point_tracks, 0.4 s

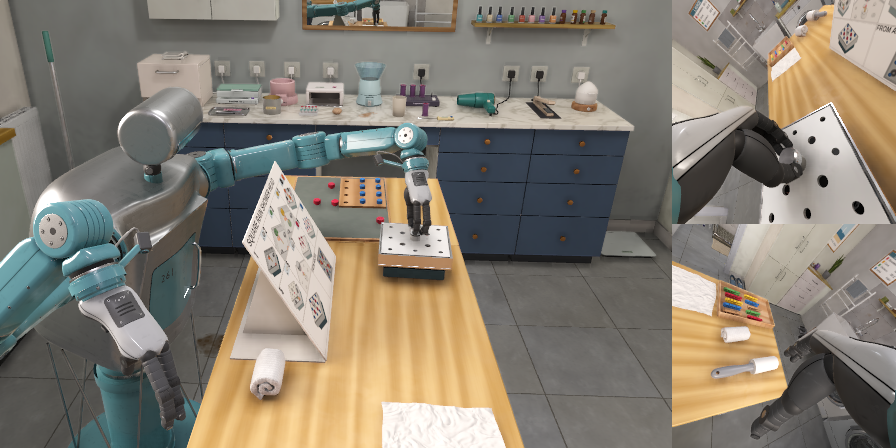R -234 208 741, -1 90 44, 71 32 -63, 96, tips 15 -12 123, 21 106 124, 4 106 125. L 197 6 1463, 0 90 43, -23 -42 88, 25, tips 17 -26 124, 22 -66 125, 4 -67 125. Base. Camera 1588, 1 -90 -44
0: (135.8, 308.9, 0.688)
1: (126.8, 366.5, 0.778)
2: (173.5, 412.4, 0.704)
3: (0.015, -0.012, 0.123)
4: (0.021, 0.106, 0.124)
5: (0.004, 0.106, 0.125)
10: (417.2, 180.5, 1.412)
11: (410.9, 221.7, 1.483)
12: (417.3, 229.4, 1.444)
13: (0.017, -0.026, 0.124)
14: (0.022, -0.066, 0.125)
15: (0.004, -0.067, 0.125)
base: (0.000, 0.000, 0.000)

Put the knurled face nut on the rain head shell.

0: (135.8, 308.8, 0.688)
1: (126.8, 366.4, 0.778)
2: (173.4, 412.2, 0.704)
10: (418.2, 180.9, 1.410)
11: (405.3, 222.6, 1.478)
12: (424.3, 228.6, 1.449)
13: (0.016, -0.021, 0.125)
14: (0.022, -0.072, 0.125)
15: (0.004, -0.073, 0.125)
